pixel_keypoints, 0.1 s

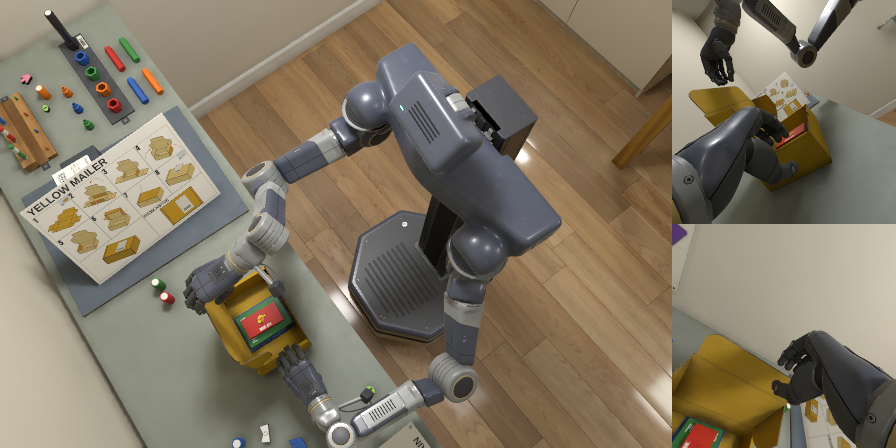R -276 176 1224, -27 51 82, -81 34 -48, 24, tips 15 27 124, 21 66 125, 4 67 125, -12 67 121, -27 68 109. L -93 333 1391, -32 -23 92, 46 81 37, 40, tips 15 -20 124, 21 -74 125, 4 -75 125, -13 -75 121, -27 -77 110. Base. Camera 2372, -5 -34 -94

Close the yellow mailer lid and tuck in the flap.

R379589515380618513365628515t500504500i500498500m500497500r500497500l500496500 L475733508469712508456684506t500500500i500500500m500501500r500501500l500501500 B500500500
